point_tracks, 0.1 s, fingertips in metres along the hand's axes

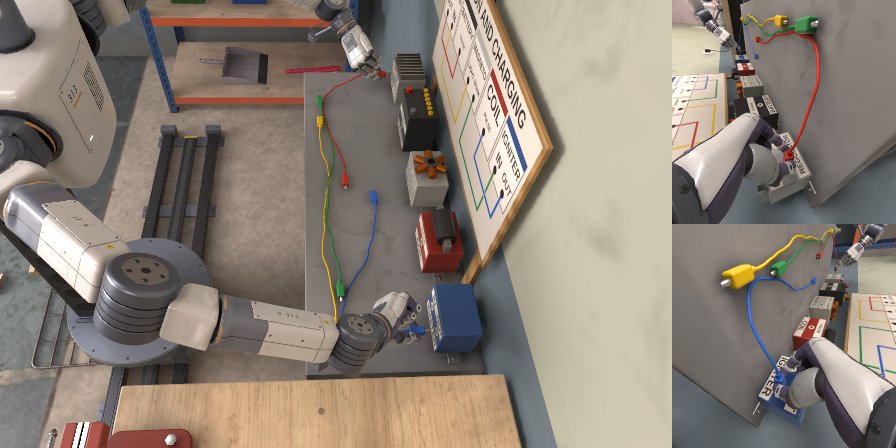R 149 204 955, 72 45 53, -4 -73 68, 3, tips 15 35 124, 16 60 125, 7 45 62, -10 43 56, -22 42 51. L 116 -425 1398, 73 34 59, -1 -86 51, 4, tips 15 -33 124, 16 -59 126, 7 -45 62, -10 -43 56, -22 -42 51. Base. Camera 1741, 4 -58 -82
0: (369.9, 306.9, 0.892)
1: (413.4, 334.6, 0.948)
2: (411.7, 324.2, 0.963)
3 thumb: (0.015, 0.035, 0.124)
4 index: (0.016, 0.060, 0.125)
5 middle: (0.007, 0.045, 0.062)
6 ring: (-0.010, 0.043, 0.056)
7 little: (-0.022, 0.042, 0.051)
10: (346.0, 48.5, 1.327)
11: (376.2, 69.1, 1.404)
12: (376.6, 75.0, 1.392)
13 thumb: (0.015, -0.033, 0.124)
14 index: (0.016, -0.059, 0.126)
15 middle: (0.007, -0.045, 0.062)
16 ring: (-0.010, -0.043, 0.056)
17 little: (-0.022, -0.042, 0.051)
base: (0.000, 0.000, 0.000)

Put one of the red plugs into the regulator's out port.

0: (370.6, 307.0, 0.892)
1: (414.0, 334.1, 0.948)
2: (412.5, 324.9, 0.962)
3 thumb: (0.016, 0.043, 0.121)
4 index: (0.017, 0.053, 0.123)
5 middle: (0.006, 0.045, 0.062)
6 ring: (-0.010, 0.044, 0.056)
10: (346.3, 48.4, 1.327)
11: (376.5, 69.4, 1.403)
12: (376.9, 74.4, 1.393)
13 thumb: (0.016, -0.043, 0.121)
14 index: (0.017, -0.048, 0.123)
15 middle: (0.006, -0.045, 0.062)
16 ring: (-0.010, -0.044, 0.055)
17 little: (-0.021, -0.041, 0.051)
